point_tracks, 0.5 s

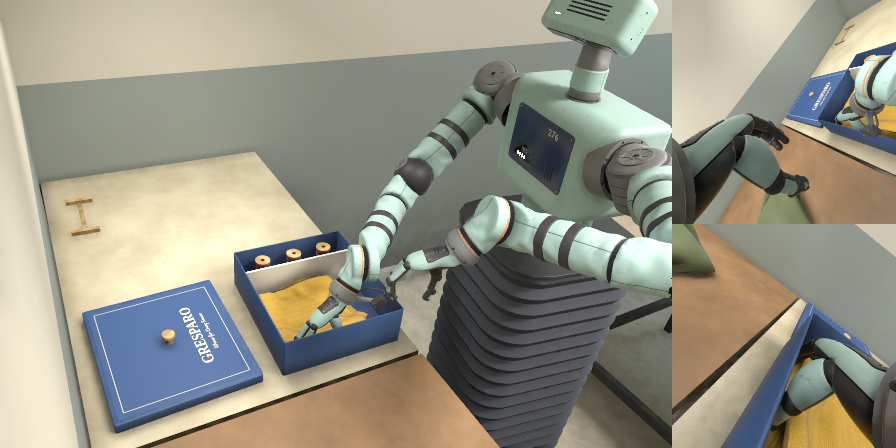R -28 265 1226, -1 93 37, -89 16 -42, 81, tips 13 -10 103, 18 89 104, 3 90 105. L 131 122 1020, -22 82 52, 97 12 22, 49, tips 12 -9 105, 18 -70 105, 3 -70 105. Base. Camera 923, 8 -83 -55
0: (322.0, 298.2, 1.182)
1: (343.0, 342.3, 1.247)
2: (300.1, 354.0, 1.205)
3: (0.013, -0.010, 0.103)
4: (0.018, 0.089, 0.104)
5: (0.003, 0.090, 0.105)
10: (430.2, 237.3, 0.957)
11: (427.5, 294.1, 1.028)
12: (390.8, 290.5, 1.013)
13: (0.012, -0.009, 0.105)
14: (0.018, -0.070, 0.105)
15: (0.003, -0.070, 0.105)
base: (0.000, 0.000, 0.000)

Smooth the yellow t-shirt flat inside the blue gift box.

0: (321.4, 301.0, 1.188)
1: (342.2, 344.7, 1.253)
2: (299.5, 356.5, 1.211)
3: (0.012, -0.011, 0.103)
4: (0.018, 0.090, 0.104)
10: (430.2, 237.3, 0.957)
11: (427.7, 294.2, 1.028)
12: (390.7, 290.5, 1.013)
13: (0.013, -0.008, 0.105)
